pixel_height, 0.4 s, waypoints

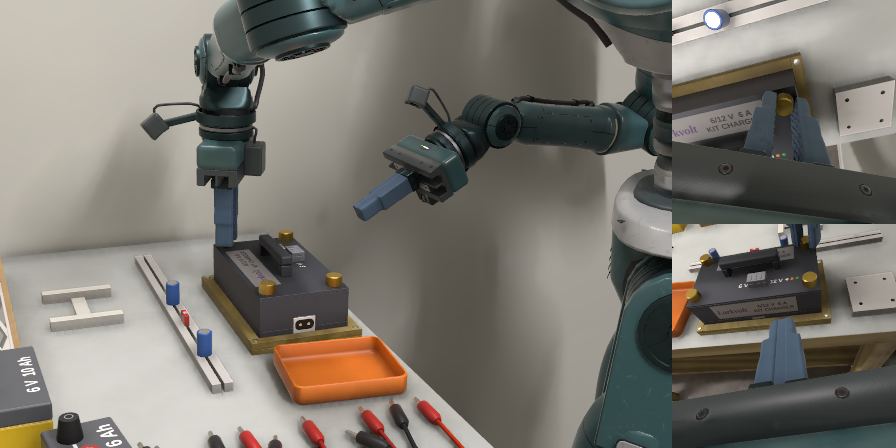R 47 352 1179, -78 47 -42, -48 -1 88, 0. L -123 374 1138, 0 100 1, 10 -1 100, 16. Base. Camera 451, 1 30 95, 100 -3 0

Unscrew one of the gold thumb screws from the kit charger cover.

R365208099500500500501 L225232076501399499493
